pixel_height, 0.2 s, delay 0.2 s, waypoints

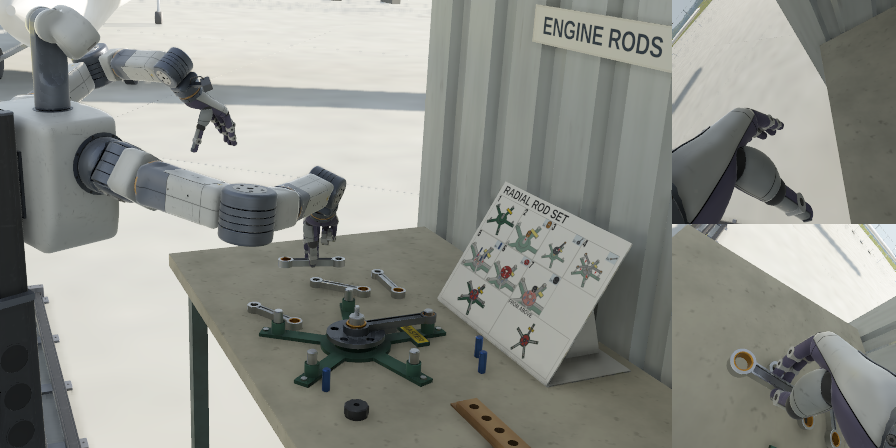R -29 707 1859, 0 100 0, -8 0 100, 11, tips 15 33 124, 24 59 126, 6 59 125, -10 42 56, -22 42 51. L -282 528 2153, 0 100 0, -70 0 -71, 96, tips 15 12 123, 21 -106 124, 4 -106 125, -13 -107 122, -28 -104 102. Base. Camera 796, 1 32 95, 100 -3 0

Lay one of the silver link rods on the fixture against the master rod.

R310272099500516500489t501516494i498490496m499491496r499502499l501499501 L213143269500500500500 B500499500
